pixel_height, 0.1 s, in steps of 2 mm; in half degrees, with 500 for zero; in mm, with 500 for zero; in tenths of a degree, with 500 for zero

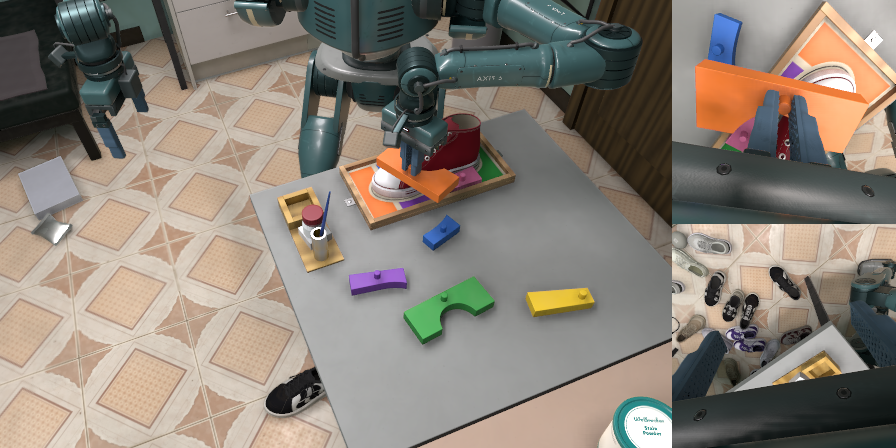R -399 666 779, 0 100 0, 12 0 99, 110. L 97 778 769, 0 100 0, -72 0 69, 11. Base. Camera 1647, -4 77 63, 100 6 0

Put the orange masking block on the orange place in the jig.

R129127491 L386163430501533500489 B500500500
